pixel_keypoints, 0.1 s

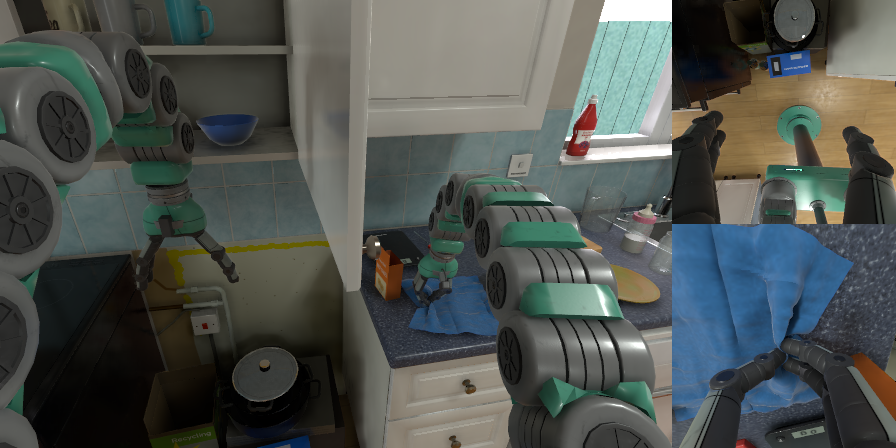R 243 195 926, -6 82 57, -100 -5 -4, 0, tips 0 -6 144, 12 5 145, -12 5 146. L -255 92 610, 0 89 46, 100 -3 6, 126, tips 0 75 145, 12 -74 147, -12 -74 147. Camera 1521, 0 -89 -46

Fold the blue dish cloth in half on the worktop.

R599562504593612503585612503t500502499i500498499m500497499
